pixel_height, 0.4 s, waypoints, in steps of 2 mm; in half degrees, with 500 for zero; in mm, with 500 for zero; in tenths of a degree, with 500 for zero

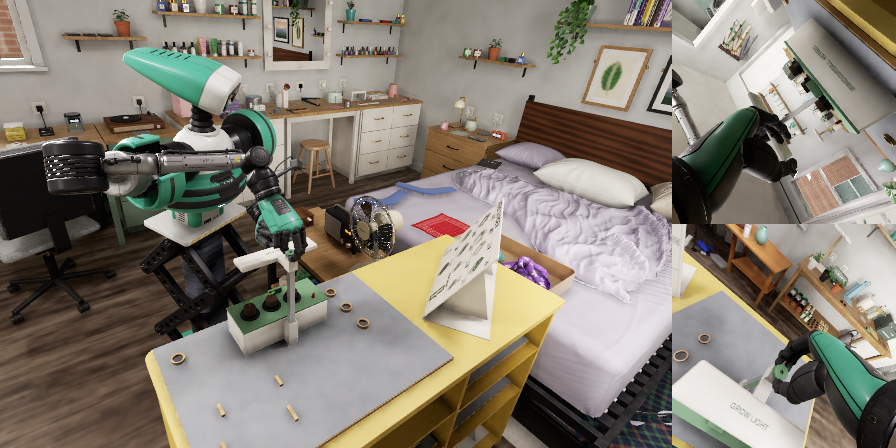R -78 492 751, 1 100 3, 68 2 -73, 17, tips 15 30 124, 25 63 125, 7 62 125, -10 43 56, -22 42 51. L -106 586 938, 86 1 -51, 51 0 86, 30, tips 15 -24 124, 23 -70 125, 6 -70 126, -10 -40 66, -21 -39 60. Base. Camera 1583, 3 48 88, 100 -6 0

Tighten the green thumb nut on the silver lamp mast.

R290251546499594503485t503513496i498493498m500494498r500500500l500500500 L286243498500500500499t500500500i500500500m500500500r500500499l500500499 B500500500
